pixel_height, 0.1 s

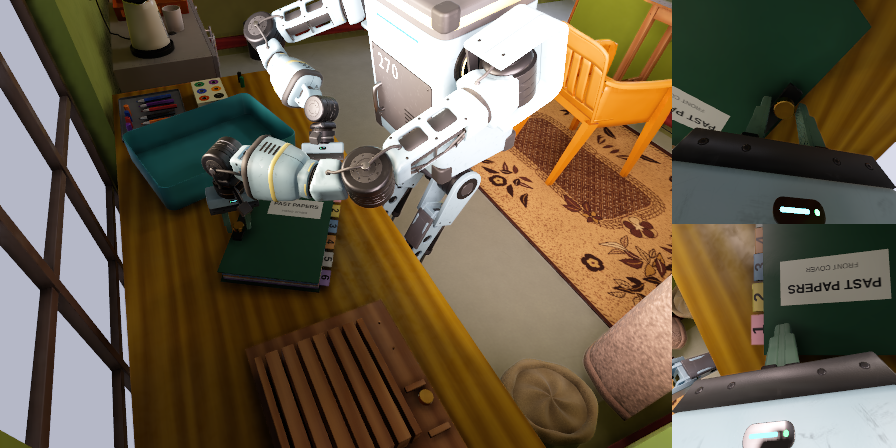R -16 758 850, 4 82 -58, -100 1 -5, 0. L -222 746 691, -1 100 2, -95 0 -31, 35. Base. Camera 813, 2 73 68, 100 -2 0

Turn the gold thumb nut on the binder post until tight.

R322187054500500500500 L238224067500489500500
